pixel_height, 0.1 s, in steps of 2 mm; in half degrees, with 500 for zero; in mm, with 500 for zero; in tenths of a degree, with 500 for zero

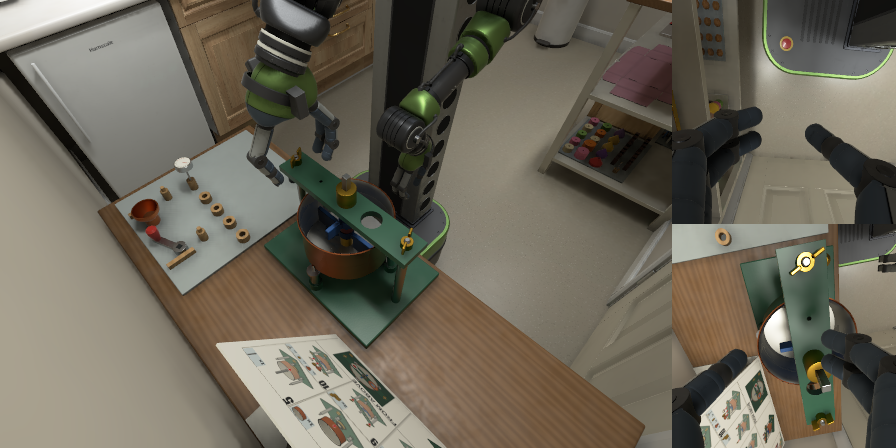R -68 364 390, 7 100 1, 78 -6 62, 63, tips 0 -40 146, 12 39 147, -12 39 147. L 161 702 645, 0 100 0, 73 0 68, 36, tips 0 27 146, 12 -26 147, -12 -26 147. Base. Camera 1429, -3 80 60, 100 4 0

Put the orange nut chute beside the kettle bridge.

R259164522500499501501t500500500i500500500m500500500 L409186363500500500501t500501500i500500500m500500500 B500500500
